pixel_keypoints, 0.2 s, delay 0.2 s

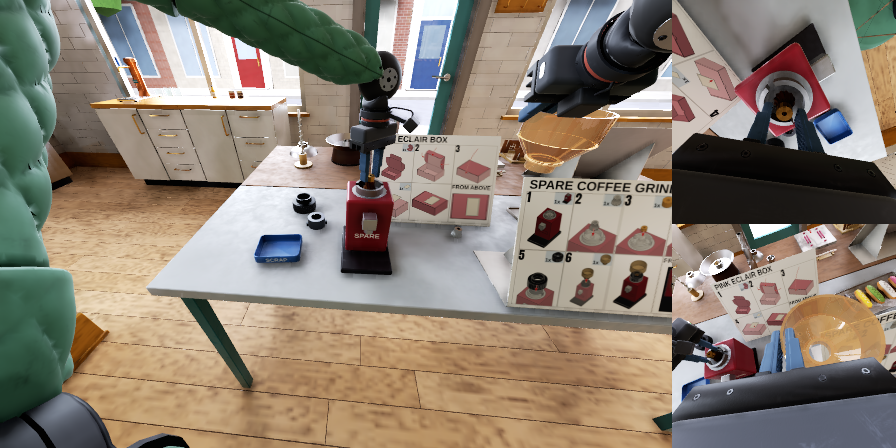R 333 -188 381, 15 1 99, 98 11 -15, 7. L 88 -128 577, 0 80 60, -76 39 -52, 32. Camera 479, 0 -80 -60

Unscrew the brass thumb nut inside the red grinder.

R769258493689334494702335496 L539351496524424527544426467
